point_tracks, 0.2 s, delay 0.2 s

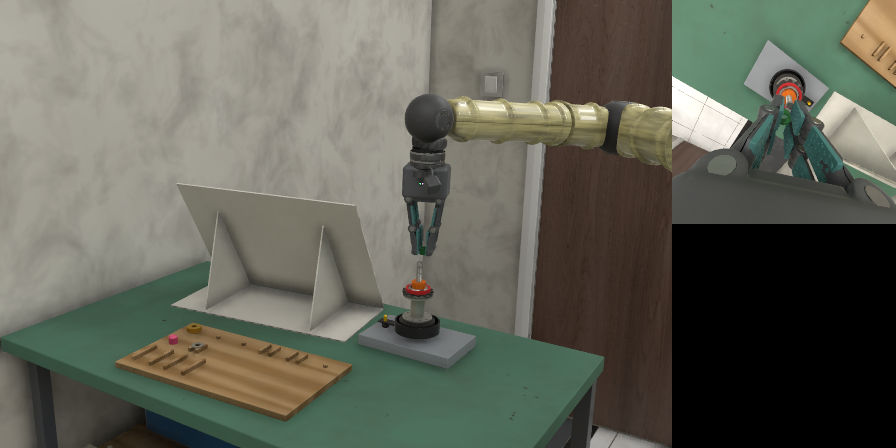R 163 35 1418, -1 97 26, -96 -8 26, 12. Base. Camera 614, 0 -96 -27
0: (425.6, 178.4, 1.387)
1: (431.7, 242.7, 1.413)
2: (414.5, 241.2, 1.422)
base: (0.000, 0.000, 0.000)

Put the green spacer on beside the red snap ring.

0: (425.2, 178.8, 1.389)
1: (430.3, 242.8, 1.417)
2: (415.3, 241.5, 1.424)
base: (0.000, 0.000, -0.001)
